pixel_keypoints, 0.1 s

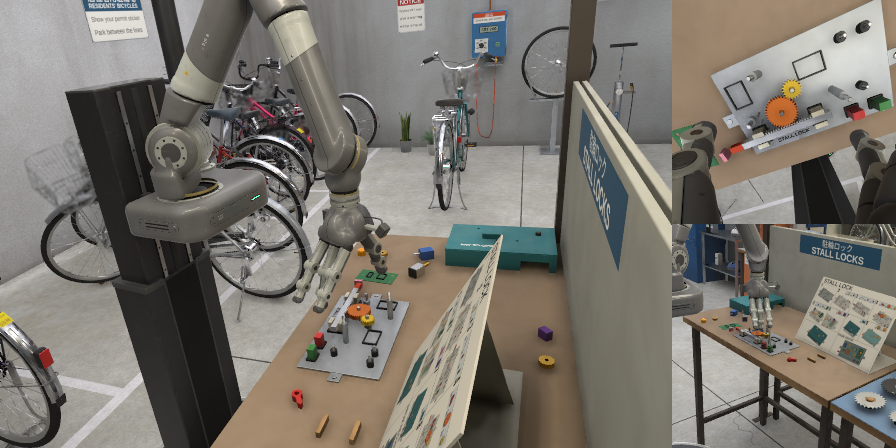R 36 122 1025, 10 92 37, -71 33 -63, 152, tips 0 -91 176, 30 125 157, 0 90 178, -30 125 157. Base. Camera 599, -10 -92 -38

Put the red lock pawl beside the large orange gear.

R511502497541558495488604499t500508499m500490500r500500500 B500500500
